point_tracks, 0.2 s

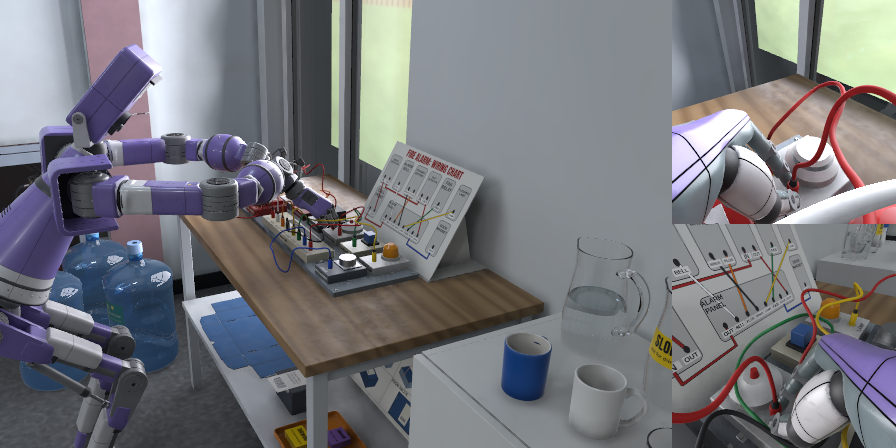R -14 -1 1921, 35 64 68, 72 28 -63, 0, tips 17 38 124, 18 58 126, 7 45 63, -10 43 56. L -146 -100 2167, 52 77 36, 11 35 -93, 0, tips 16 -38 124, 19 -57 126, 7 -45 63, -10 -43 55. Base. Camera 1552, 1 -93 -36
0: (315.1, 195.0, 1.839)
1: (327.8, 221.6, 1.927)
2: (332.7, 223.5, 1.914)
3: (0.017, 0.038, 0.124)
4: (0.018, 0.058, 0.126)
5: (0.007, 0.045, 0.063)
6: (-0.010, 0.043, 0.056)
10: (270.6, 163.6, 2.124)
11: (291.0, 193.8, 2.157)
12: (290.8, 191.9, 2.176)
13: (0.016, -0.038, 0.124)
14: (0.019, -0.057, 0.126)
15: (0.007, -0.045, 0.063)
16: (-0.010, -0.043, 0.055)
base: (0.000, 0.000, 0.000)

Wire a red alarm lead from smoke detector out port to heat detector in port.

0: (315.3, 198.9, 1.845)
1: (327.9, 225.5, 1.933)
2: (332.8, 227.4, 1.920)
3: (0.018, 0.060, 0.115)
4: (0.020, 0.034, 0.115)
5: (0.007, 0.045, 0.064)
6: (-0.010, 0.043, 0.057)
10: (271.3, 167.0, 2.129)
11: (291.4, 197.3, 2.163)
12: (291.1, 195.4, 2.181)
13: (0.017, -0.060, 0.115)
14: (0.020, -0.034, 0.115)
15: (0.007, -0.045, 0.064)
16: (-0.010, -0.043, 0.056)
